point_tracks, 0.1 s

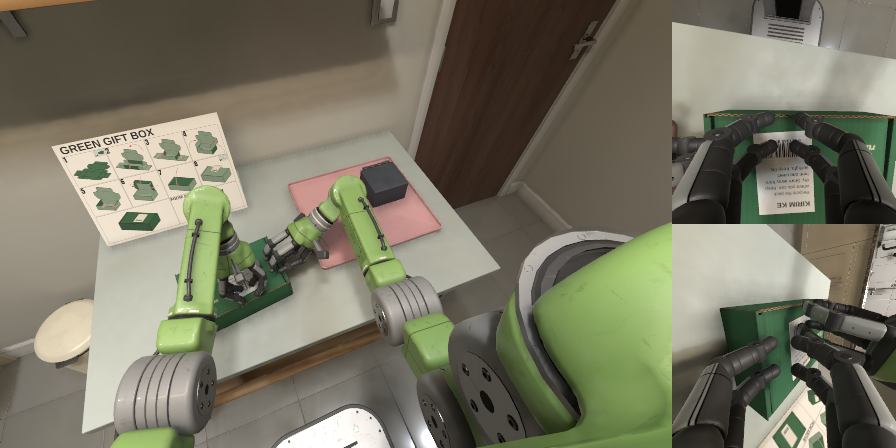R -153 98 775, -71 66 24, -51 -25 -82, 14, tips 18 -14 146, 18 16 147, -18 16 147, -18 -12 146. L -213 159 737, 12 76 64, -88 38 -29, 20, tips 19 18 147, 18 -18 146, -18 -15 146, -18 14 146. Base. Head -23 53. Camera 775, 0 -60 -80
0: (307.2, 230.7, 0.746)
1: (279.0, 262.9, 0.789)
2: (270.0, 260.9, 0.761)
3: (0.018, -0.014, 0.146)
4: (0.018, 0.016, 0.147)
5: (-0.018, 0.016, 0.147)
6: (-0.018, -0.012, 0.146)
10: (229.6, 254.8, 0.659)
11: (238.4, 293.0, 0.731)
12: (254.4, 285.6, 0.743)
13: (0.019, 0.018, 0.147)
14: (0.018, -0.018, 0.146)
15: (-0.018, -0.015, 0.146)
16: (-0.018, 0.014, 0.146)
base: (0.000, 0.000, 0.000)
head: (-0.401, 0.921)

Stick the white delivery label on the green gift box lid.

0: (306.9, 232.2, 0.750)
1: (279.6, 264.7, 0.793)
2: (269.1, 262.3, 0.761)
3: (0.018, -0.019, 0.148)
4: (0.018, 0.015, 0.147)
5: (-0.018, 0.015, 0.147)
6: (-0.018, -0.024, 0.149)
10: (231.7, 259.9, 0.659)
11: (240.4, 298.3, 0.729)
12: (256.4, 290.8, 0.740)
13: (0.019, 0.017, 0.147)
15: (-0.018, -0.024, 0.148)
16: (-0.018, 0.025, 0.149)
